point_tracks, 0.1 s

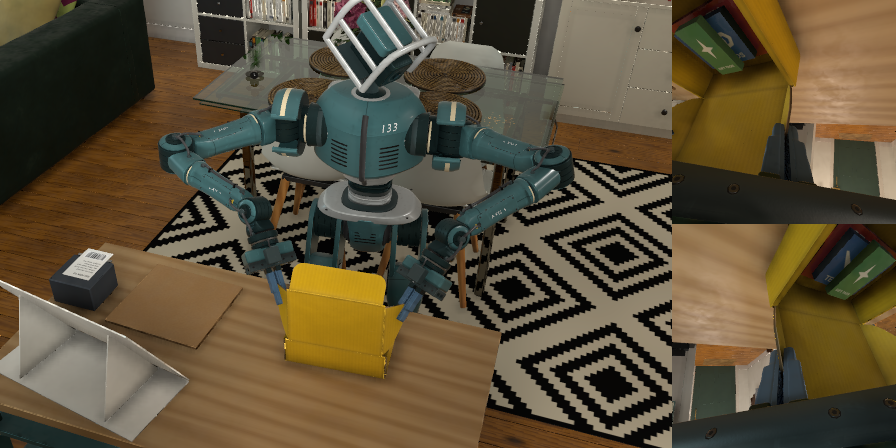R -123 167 1640, 30 95 -11, 90 -24 35, 2. L 140 198 1600, -54 84 1, 67 44 -60, 2. Base. Camera 1252, 1 -82 -58
0: (264.9, 246.5, 1.653)
1: (275.6, 298.9, 1.636)
2: (285.0, 296.1, 1.644)
10: (429.2, 267.4, 1.598)
11: (403.0, 316.1, 1.593)
12: (395.6, 310.8, 1.606)
base: (0.000, 0.000, 0.000)

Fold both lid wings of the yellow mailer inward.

0: (275.9, 245.1, 1.660)
1: (279.9, 298.2, 1.640)
2: (288.6, 296.8, 1.644)
10: (420.0, 263.8, 1.615)
11: (401.0, 315.2, 1.602)
12: (393.3, 311.5, 1.612)
